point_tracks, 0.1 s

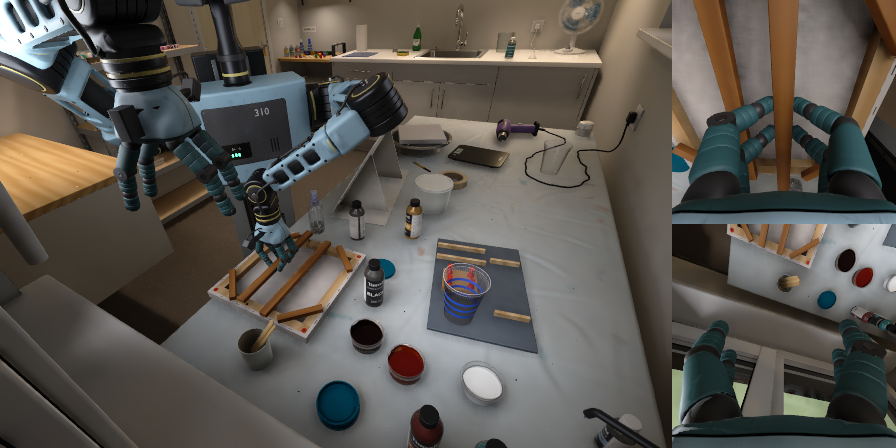R -194 -36 413, 6 82 57, 98 5 -17, 112, tips 19 -66 131, 19 66 131, -19 66 131, -19 -66 131. L -149 98 845, 8 82 57, -86 -22 45, 12, tips 18 14 129, 19 -15 130, -19 -15 130, -19 14 130. Base. Camera 602, -6 -82 -57
0: (148.7, 98.0, 0.345)
1: (139.8, 193.3, 0.424)
2: (232.2, 197.0, 0.402)
3: (0.019, -0.066, 0.131)
4: (0.019, 0.066, 0.131)
5: (-0.019, 0.066, 0.131)
6: (-0.019, -0.066, 0.131)
10: (269.1, 222.7, 0.777)
11: (273.5, 258.5, 0.852)
12: (283.1, 261.8, 0.837)
13: (0.018, 0.014, 0.129)
14: (0.019, -0.015, 0.130)
15: (-0.019, -0.015, 0.130)
16: (-0.019, 0.014, 0.130)
base: (0.000, 0.000, 0.000)

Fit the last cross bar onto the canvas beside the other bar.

0: (148.8, 97.8, 0.345)
1: (139.8, 193.2, 0.424)
2: (232.3, 196.9, 0.402)
10: (269.6, 225.8, 0.782)
11: (275.7, 261.7, 0.854)
12: (281.6, 263.8, 0.845)
13: (0.018, -0.019, 0.108)
14: (0.019, 0.033, 0.083)
15: (-0.019, 0.033, 0.083)
16: (-0.019, -0.033, 0.087)
